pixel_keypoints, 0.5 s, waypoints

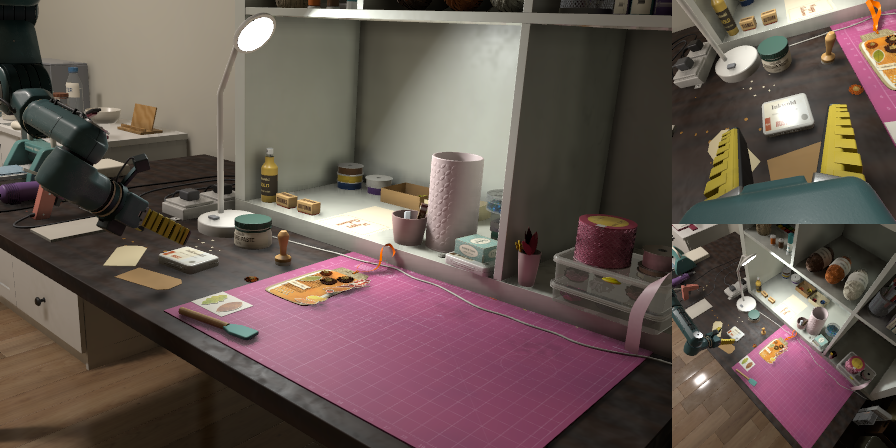R -315 14 1252, 48 39 79, 79 20 -58, 92. Base. Camera 1197, 4 -96 -28

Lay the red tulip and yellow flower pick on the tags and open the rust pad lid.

R299514539325539535363559537 B500500500
